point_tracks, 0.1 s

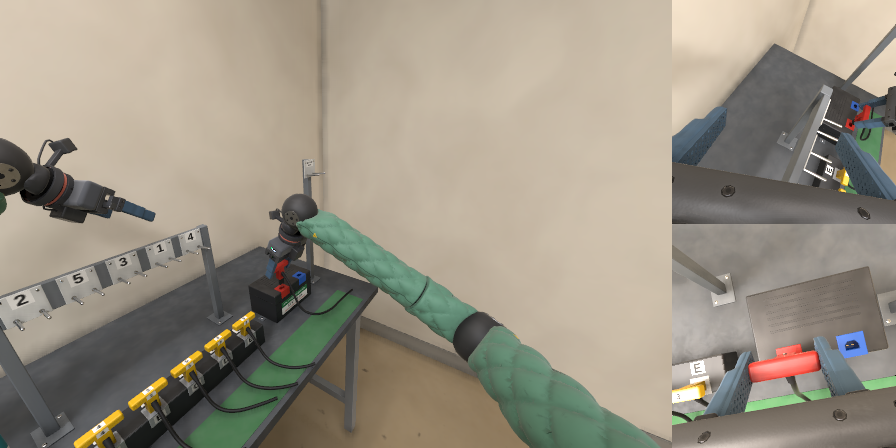R -165 127 767, -37 76 54, 53 -31 79, 59. L -452 -21 575, 21 29 93, 97 6 -24, 110. Camera 566, 0 -93 -37
0: (289.0, 236.8, 0.702)
1: (267.4, 273.6, 0.735)
2: (286.7, 261.4, 0.798)
10: (59.2, 190.3, 0.463)
11: (149.0, 214.7, 0.559)
12: (101.9, 211.5, 0.590)

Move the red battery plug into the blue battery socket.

0: (297.5, 232.1, 0.729)
1: (277.6, 267.1, 0.766)
2: (293.4, 257.1, 0.821)
10: (59.2, 190.4, 0.463)
11: (148.9, 214.8, 0.559)
12: (101.8, 211.5, 0.591)
